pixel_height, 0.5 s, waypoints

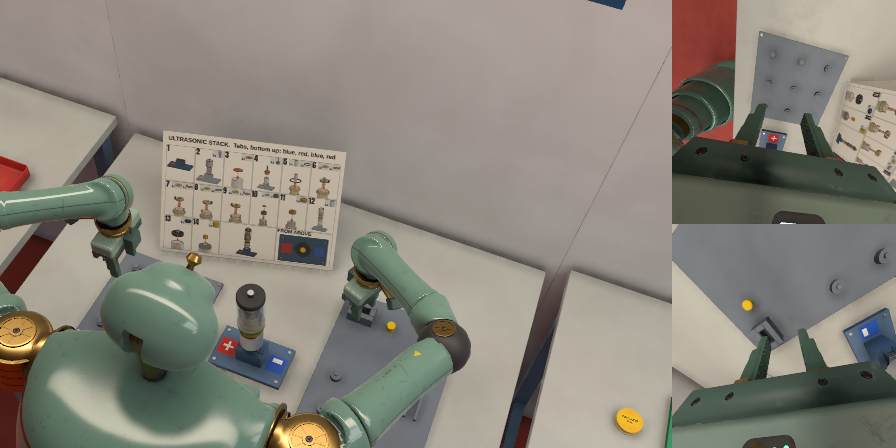R 167 1522 933, 0 100 -1, -68 -1 -74, 39. L -339 1418 960, 0 100 0, 35 0 94, 50. Base. Camera 1641, 6 79 60, 100 -7 0

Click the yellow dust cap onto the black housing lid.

R392317049501500500500 L122260224 B500500500
